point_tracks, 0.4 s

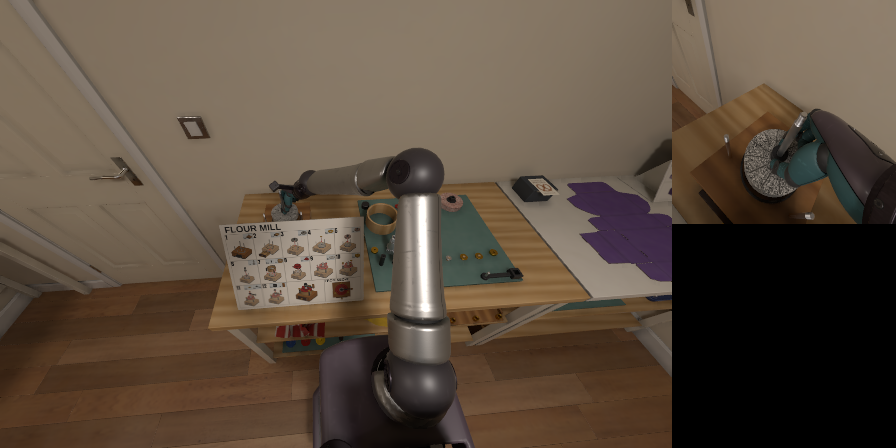R -199 -60 870, -33 70 63, -39 -71 59, 9, tips 18 31 124, 17 65 125, 6 45 62, -10 43 56, -22 41 51. Base. Camera 758, 0 -65 -76
0: (289.9, 182.5, 0.794)
1: (284.7, 210.2, 0.862)
2: (282.9, 205.2, 0.879)
3: (0.018, 0.031, 0.124)
4: (0.017, 0.065, 0.125)
5: (0.006, 0.045, 0.062)
6: (-0.010, 0.043, 0.056)
7: (-0.022, 0.041, 0.051)
base: (0.000, 0.000, 0.000)

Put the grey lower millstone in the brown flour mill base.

0: (290.9, 187.6, 0.812)
1: (285.5, 213.5, 0.883)
2: (284.2, 210.1, 0.894)
3: (0.021, 0.056, 0.114)
4: (0.020, 0.040, 0.115)
6: (-0.011, 0.042, 0.056)
7: (-0.021, 0.041, 0.051)
